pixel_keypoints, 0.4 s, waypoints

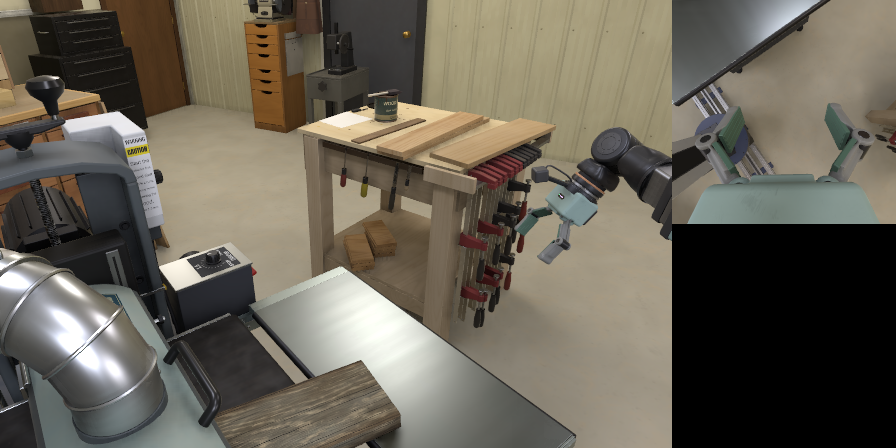R 379 43 936, -55 75 36, -7 -47 88, 96. Base. Camera 1497, -2 -88 -47

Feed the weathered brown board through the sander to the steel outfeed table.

done
